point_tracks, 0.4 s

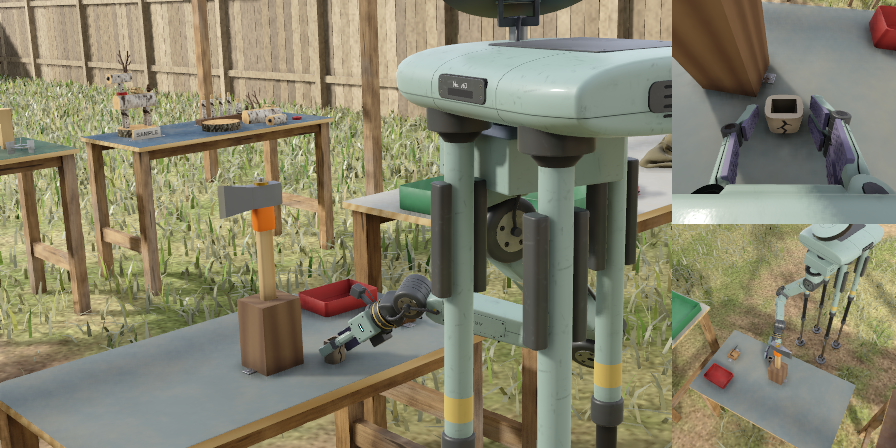R 3 259 2075, -62 47 63, 62 -21 76, 64. Base. Camera 784, -4 -97 -24
0: (372.1, 320.9, 1.999)
1: (324.0, 349.5, 2.043)
2: (348.1, 337.6, 2.107)
base: (0.000, 0.000, 0.000)

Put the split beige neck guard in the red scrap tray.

0: (369.7, 323.3, 2.004)
1: (321.8, 351.6, 2.048)
2: (345.9, 339.6, 2.112)
